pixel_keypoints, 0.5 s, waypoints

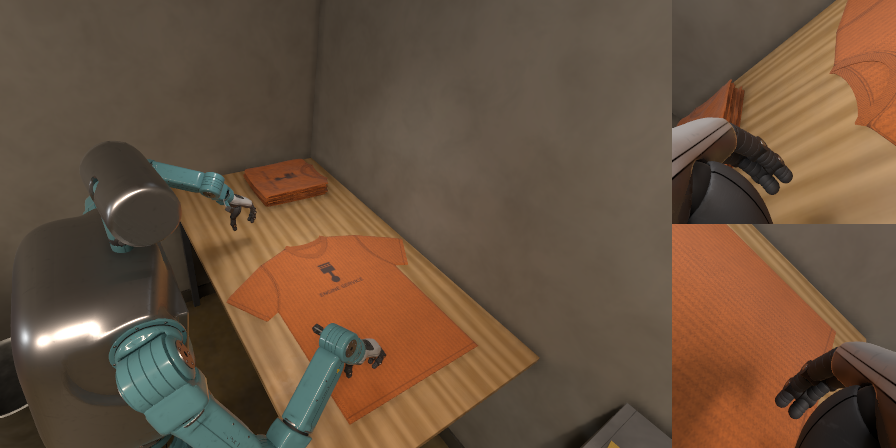R 67 383 1022, -10 80 59, 84 -25 48, 60, tips 15 9 124, 21 84 126, 4 84 125. L -341 -3 1406, -10 80 59, -63 40 -67, 60, tips 15 -9 124, 21 -84 126, 4 -85 125. Base. Camera 1788, 10 -80 -59

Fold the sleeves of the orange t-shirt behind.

R550691482528744481555722485t500500500i500500500m500500500 L438486498426531501448520496t500500500i500500500m500500500 B500500500
